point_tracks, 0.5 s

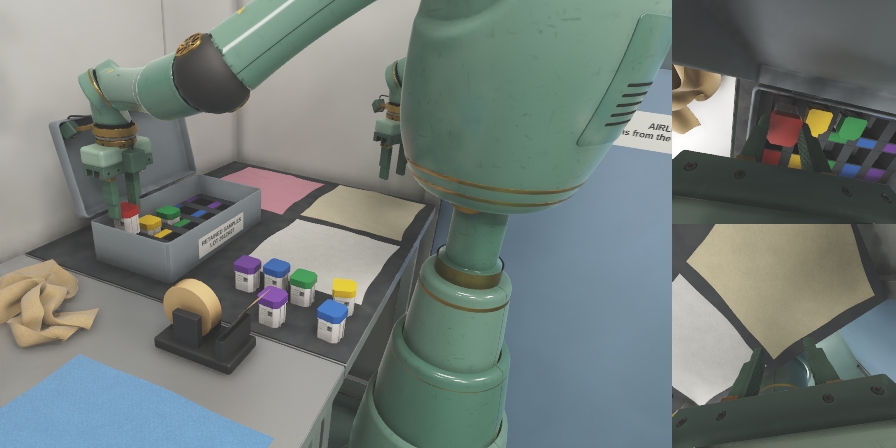R 129 -120 1054, -9 90 42, 72 -23 66, 49. L -380 -29 830, -8 90 42, 37 -37 85, 35. Base. Camera 455, 9 -90 -42
0: (399.3, 118.1, 1.004)
1: (381.8, 173.1, 1.031)
2: (401.1, 168.2, 1.076)
10: (115.6, 141.5, 0.779)
11: (135.2, 201.7, 0.854)
12: (111.8, 212.1, 0.807)
base: (0.000, 0.000, 0.000)

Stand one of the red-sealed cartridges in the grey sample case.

0: (399.3, 118.1, 1.004)
1: (381.8, 173.1, 1.031)
2: (401.1, 168.3, 1.077)
10: (116.3, 147.1, 0.782)
11: (134.2, 207.2, 0.853)
12: (113.4, 216.6, 0.811)
